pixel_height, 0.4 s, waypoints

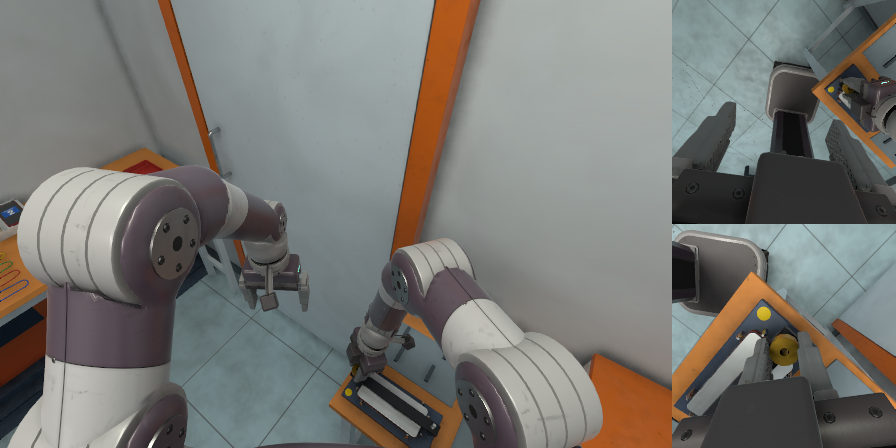R 55 826 340, -19 98 -6, -28 0 96, 29. L -115 575 372, 0 100 0, 100 0 -5, 94. Base. Camera 901, 0 69 72, 100 0 0

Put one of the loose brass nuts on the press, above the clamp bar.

R357368074500500500513 L278300326500500500500 B500500500
